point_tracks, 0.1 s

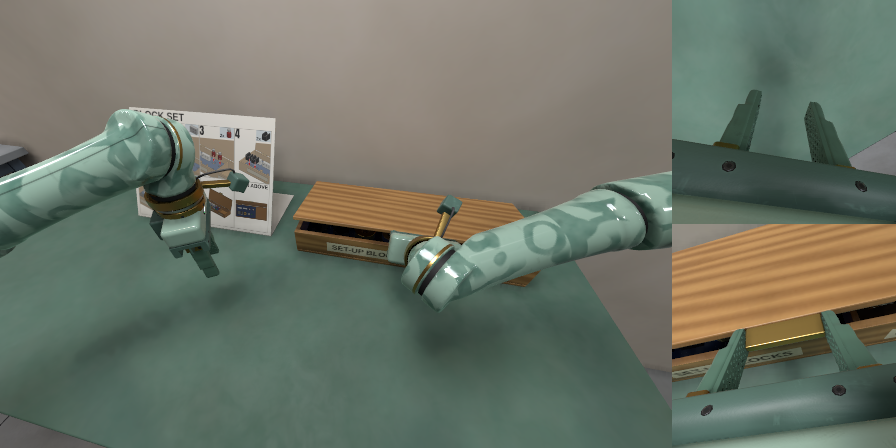R 162 31 506, 16 -15 98, 98 15 -14, 70. L -223 63 435, 0 74 68, 35 63 -69, 43. Base. Head 0 43. Camera 1341, 0 -73 -68
0: (423.9, 253.5, 0.389)
1: (390.9, 234.6, 0.513)
2: (435.2, 241.3, 0.500)
10: (181.8, 205.2, 0.354)
11: (210.0, 271.6, 0.413)
12: (210.3, 245.7, 0.456)
base: (0.000, 0.000, 0.000)
head: (-0.002, 0.750)

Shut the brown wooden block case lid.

0: (421.8, 258.1, 0.399)
1: (390.3, 237.8, 0.522)
2: (431.8, 244.7, 0.511)
10: (182.4, 205.1, 0.355)
11: (210.4, 271.3, 0.414)
12: (210.6, 245.5, 0.458)
head: (0.000, 0.750)
